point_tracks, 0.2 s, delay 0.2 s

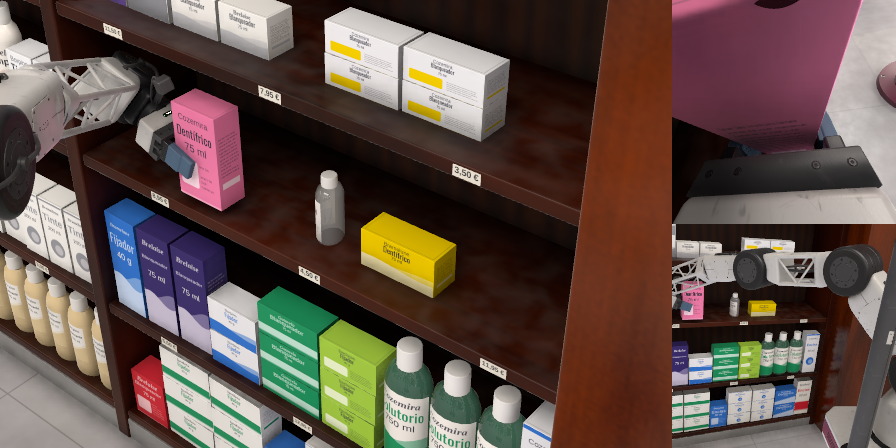R -219 -107 1818, 72 64 -27, -64 46 -62, 55. Camera 1036, -2 -81 -58
0: (150.5, 111.6, 1.851)
1: (216.5, 147.4, 1.841)
2: (183.6, 166.7, 1.795)

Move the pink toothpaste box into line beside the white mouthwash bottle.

0: (157.1, 110.1, 1.848)
1: (223.1, 146.1, 1.837)
2: (190.7, 165.1, 1.792)
